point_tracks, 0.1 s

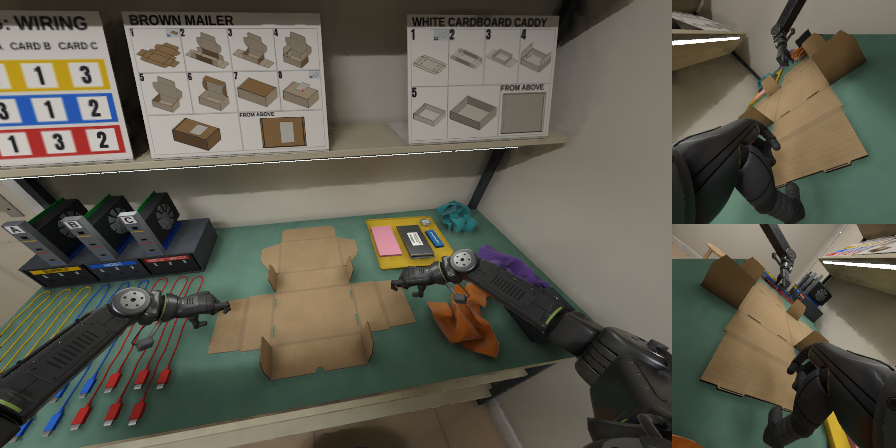R 209 213 689, -21 72 66, -96 -29 1, 30, tips 12 10 91, 13 68 92, 5 36 62, -8 34 55, -18 33 50. L -334 266 628, 18 68 71, -86 45 -22, 30, tips 13 -10 91, 13 -68 91, 5 -37 63, -9 -33 55, -18 -32 50. Base. Head -8 40. Camera 630, 0 -76 -65
0: (420.7, 269.6, 0.610)
1: (410.5, 294.6, 0.689)
2: (395.0, 289.9, 0.690)
3: (0.012, 0.010, 0.091)
4: (0.013, 0.068, 0.092)
5: (0.005, 0.036, 0.062)
6: (-0.008, 0.034, 0.055)
7: (-0.018, 0.033, 0.050)
10: (188.4, 298.7, 0.543)
11: (207.2, 322.6, 0.623)
12: (224.5, 312.9, 0.634)
13: (0.013, -0.010, 0.091)
14: (0.013, -0.068, 0.091)
15: (0.005, -0.037, 0.063)
16: (-0.009, -0.033, 0.055)
17: (-0.018, -0.032, 0.050)
base: (0.000, 0.000, 0.000)
head: (-0.145, 0.703)

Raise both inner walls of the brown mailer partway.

0: (416.4, 273.5, 0.623)
1: (406.9, 297.6, 0.702)
2: (391.7, 293.0, 0.703)
3: (0.013, 0.010, 0.091)
4: (0.013, 0.069, 0.091)
6: (-0.008, 0.033, 0.055)
10: (195.3, 301.7, 0.558)
11: (212.7, 324.7, 0.637)
12: (229.7, 315.0, 0.648)
15: (0.005, -0.036, 0.062)
16: (-0.009, -0.033, 0.056)
17: (-0.018, -0.032, 0.051)
